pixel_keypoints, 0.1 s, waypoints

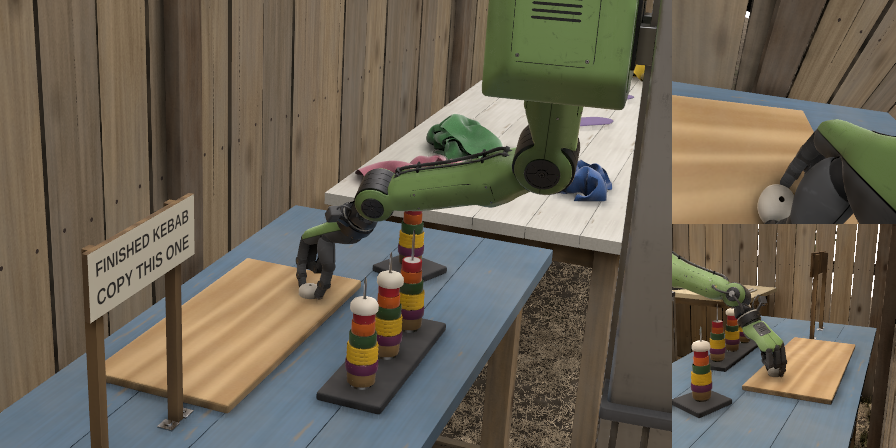R -43 106 1924, -21 95 23, -56 -31 77, 21, tips 15 22 124, 15 72 126, 7 43 74, -10 40 66. Base. Camera 802, 3 -94 -35

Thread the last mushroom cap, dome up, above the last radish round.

R489491500479594503471587497t500506499i501493498m500500499r500500500 B501500500
